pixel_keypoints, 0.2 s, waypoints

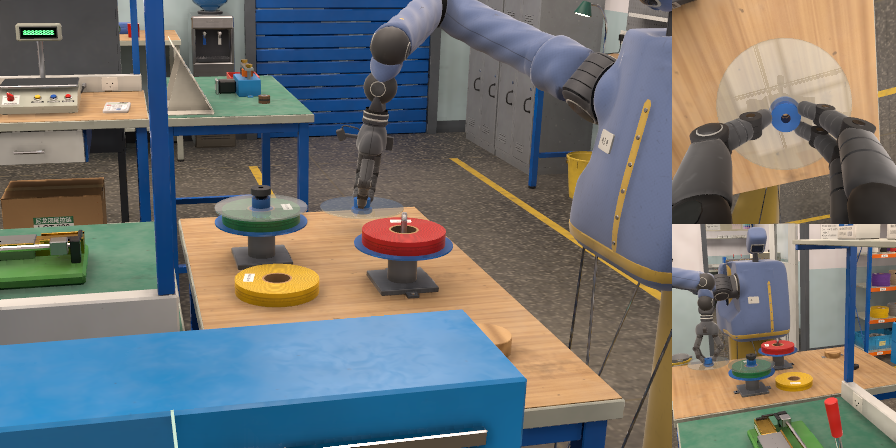R 64 -66 2176, -14 94 30, 9 -29 95, 30, tips 0 -27 176, 15 27 178, -15 25 178. Camera 676, 1 -95 -30

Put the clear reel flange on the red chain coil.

R538366478530444481530437474t500519494i500483494m500485495
